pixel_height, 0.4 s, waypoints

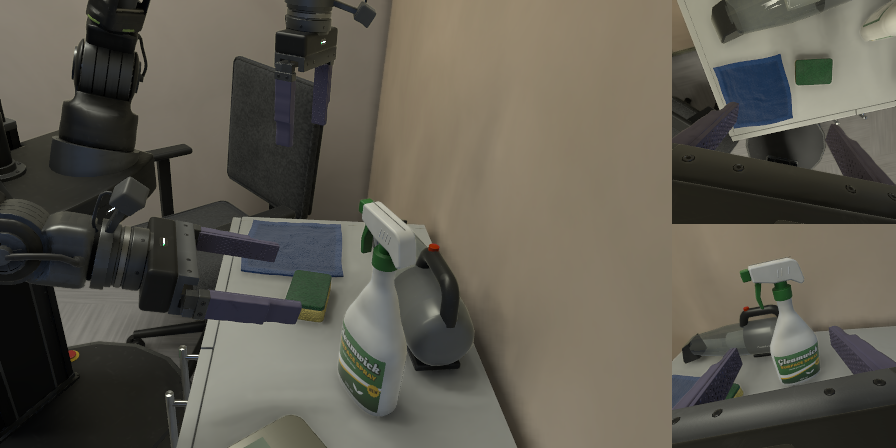R -39 344 476, 92 28 27, 29 -2 -96, 110. L -30 261 767, 0 100 0, -39 0 -92, 110. Camera 539, 4 49 87, 100 -8 0

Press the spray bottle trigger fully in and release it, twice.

R296280199502479473500 L302126279
